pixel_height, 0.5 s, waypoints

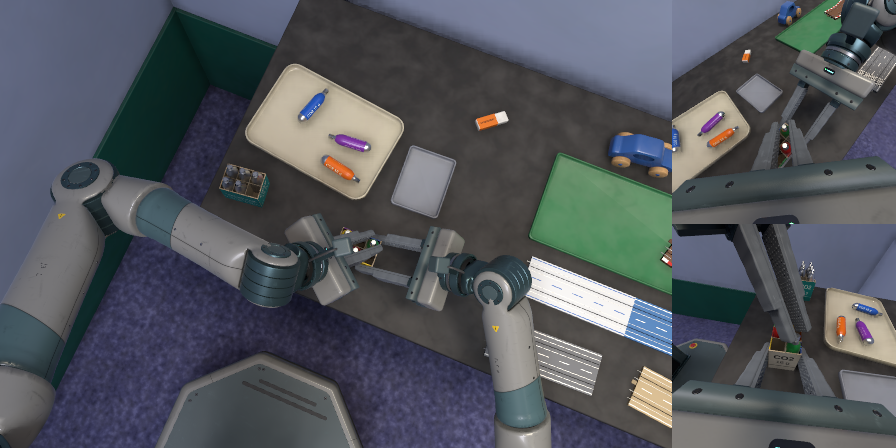R 62 1013 167, -74 61 28, 35 0 94, 49. L 59 950 174, 57 76 31, 46 1 -89, 17. Camera 1050, 0 98 21, 100 0 0

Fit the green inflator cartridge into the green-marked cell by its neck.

R368253037500500500495 L369244090500501499500
